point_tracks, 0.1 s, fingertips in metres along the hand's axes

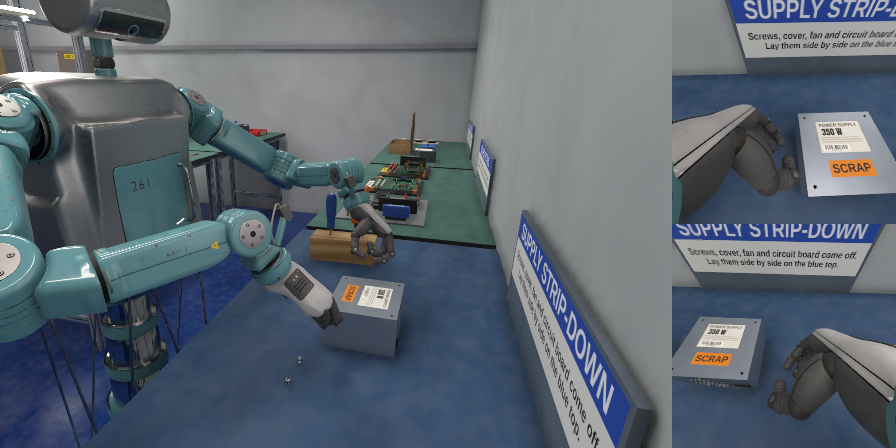R -37 158 719, 4 54 84, 79 49 -35, 9, tips 17 30 106, 18 65 108, 7 43 74. L 74 88 920, -27 93 -27, -93 -32 -18, 9, tips 17 -30 107, 18 -64 108, 7 -43 74. Base. Camera 500, 2 -94 -33
0: (308.2, 283.7, 0.618)
1: (308.2, 306.7, 0.724)
2: (321.0, 316.1, 0.714)
3 thumb: (0.017, 0.030, 0.106)
4 index: (0.018, 0.065, 0.108)
5 middle: (0.007, 0.043, 0.074)
10: (379.6, 213.4, 0.953)
11: (361.4, 259.7, 0.918)
12: (373.0, 263.5, 0.923)
13 thumb: (0.017, -0.030, 0.107)
14 index: (0.018, -0.064, 0.108)
15 middle: (0.007, -0.043, 0.074)
base: (0.000, 0.000, 0.000)

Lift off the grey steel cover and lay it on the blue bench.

0: (311.1, 280.1, 0.617)
1: (316.4, 289.9, 0.733)
2: (327.3, 301.3, 0.724)
3 thumb: (0.018, 0.029, 0.106)
4 index: (0.018, 0.064, 0.108)
10: (375.9, 210.1, 0.958)
11: (358.1, 251.7, 0.899)
12: (368.8, 257.1, 0.907)
14 index: (0.018, -0.063, 0.108)
15 middle: (0.007, -0.044, 0.073)
